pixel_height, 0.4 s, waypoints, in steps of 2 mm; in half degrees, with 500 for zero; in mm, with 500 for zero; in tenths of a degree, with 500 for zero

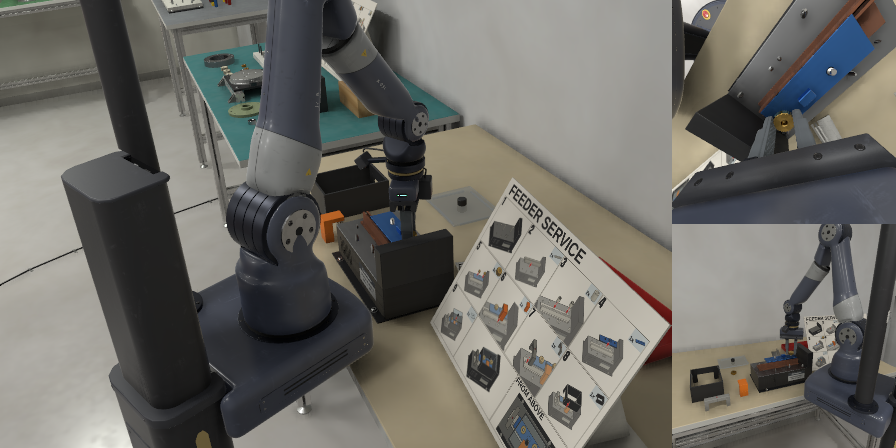R 74 653 1138, 0 100 0, 21 0 98, 27. Base. Camera 1629, -5 48 88, 100 10 0

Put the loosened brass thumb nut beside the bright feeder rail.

R408231489500417499473 B500500500
